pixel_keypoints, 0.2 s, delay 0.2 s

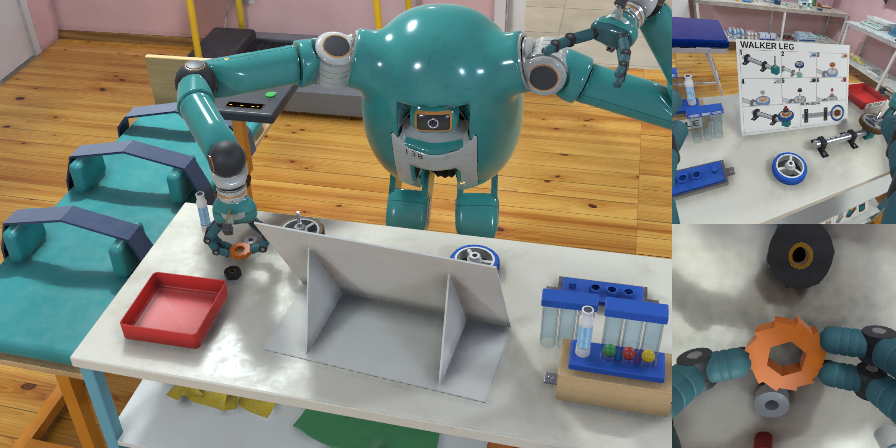R -199 60 1824, 5 80 60, -100 1 7, 39, tips 0 -28 129, 12 28 130, -12 28 130. L 466 -304 1631, -65 62 -44, -75 -44 50, 126, tips 0 75 145, 12 -74 147, -12 -74 147. Base. Camera 1128, -8 -80 -59

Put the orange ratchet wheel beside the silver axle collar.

R399482506419550505394550505t500499500i500501500m500501500 L777209500
